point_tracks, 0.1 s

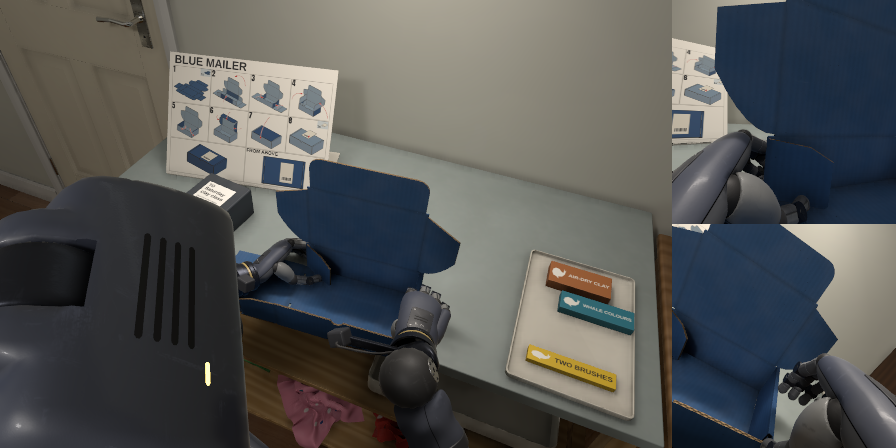R 119 166 837, 3 36 93, 36 -87 33, 52, tips 15 13 124, 21 80 126, 4 81 125, -12 81 122, -28 82 109. L -40 93 1035, 83 35 43, -25 93 -27, 32, tips 26 -27 123, 21 -76 125, 4 -72 126, -12 -71 122, -27 -73 109. Base. Camera 1601, 1 -72 -69
0: (414.1, 306.8, 0.725)
1: (398.7, 341.3, 0.825)
2: (412.0, 301.2, 0.849)
3: (0.015, 0.013, 0.124)
4: (0.021, 0.080, 0.126)
5: (0.004, 0.081, 0.125)
6: (-0.012, 0.081, 0.122)
7: (-0.028, 0.082, 0.109)
10: (264.7, 249.0, 0.983)
11: (312.6, 279.5, 1.028)
12: (318.9, 255.8, 1.042)
13: (0.026, -0.027, 0.123)
14: (0.021, -0.076, 0.125)
15: (0.004, -0.072, 0.126)
16: (-0.012, -0.071, 0.122)
17: (-0.027, -0.073, 0.109)
base: (0.000, 0.000, 0.000)

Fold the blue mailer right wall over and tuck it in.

0: (407.7, 313.9, 0.732)
1: (392.8, 344.4, 0.835)
2: (413.0, 307.5, 0.854)
5: (0.004, 0.080, 0.125)
7: (-0.028, 0.083, 0.109)
10: (266.5, 253.2, 0.990)
11: (312.6, 286.2, 1.034)
12: (320.4, 258.9, 1.052)
13: (0.015, -0.018, 0.124)
14: (0.021, -0.075, 0.125)
16: (-0.013, -0.069, 0.122)
17: (-0.028, -0.072, 0.109)
